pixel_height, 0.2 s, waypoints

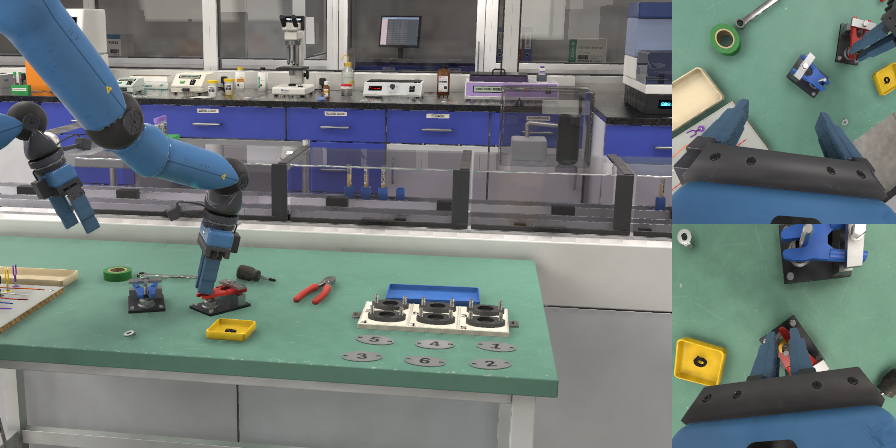R -256 521 1730, -23 97 -1, -30 -6 95, 19. L -505 403 1764, 35 92 17, 62 -10 -78, 94. Camera 572, 0 22 97, 100 -1 0

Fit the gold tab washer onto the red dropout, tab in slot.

R204285050500500500512 L079222169
